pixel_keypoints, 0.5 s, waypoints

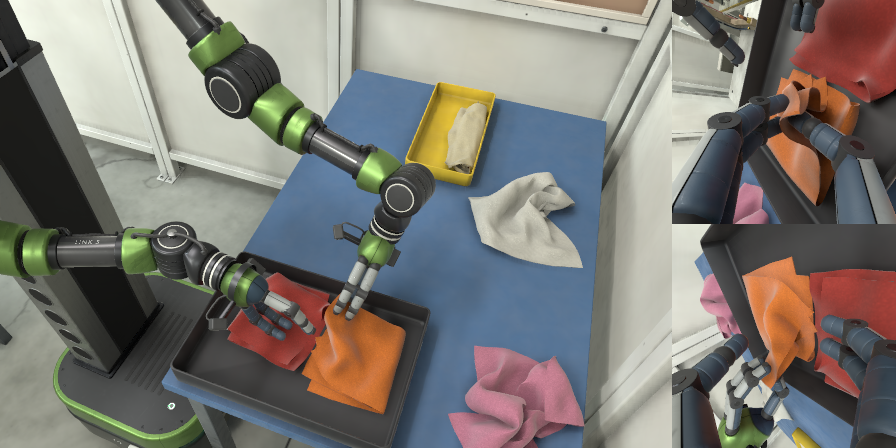R -72 176 914, 68 65 35, -57 18 80, 66, tips 0 -42 145, 12 41 147, -12 41 147. L 17 147 938, -45 89 -6, 0 7 100, 0, tips 0 12 145, 12 -4 148, -12 -4 147. Base. Camera 892, 0 -66 -75

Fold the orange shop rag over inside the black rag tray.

R404588498467654496447650497t500500500i500500500m500500500 L542530496512621493512623487t500477487i500520490m500517491 B500500500
